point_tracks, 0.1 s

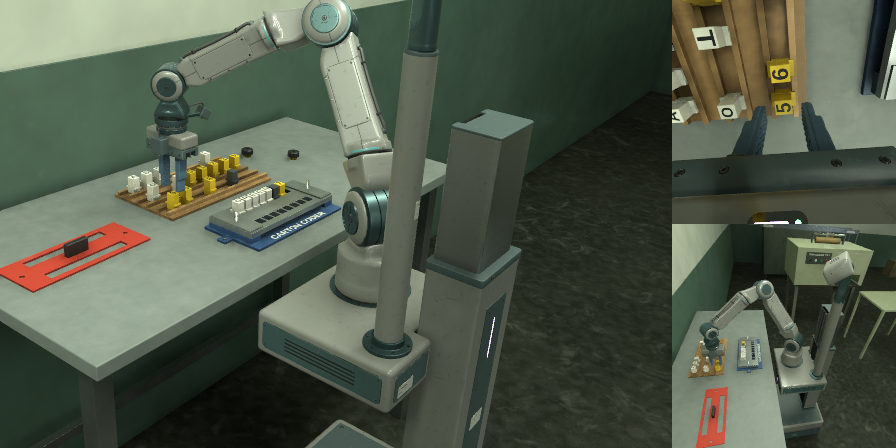R -355 -89 1647, -7 90 42, 81 30 -50, 36. Base. Camera 723, 7 -90 -43
0: (170.8, 129.4, 1.596)
1: (163.1, 178.5, 1.661)
2: (181.0, 185.5, 1.633)
base: (0.000, 0.000, 0.000)

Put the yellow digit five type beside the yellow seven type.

0: (171.0, 130.2, 1.597)
1: (163.1, 179.2, 1.662)
2: (181.0, 186.3, 1.634)
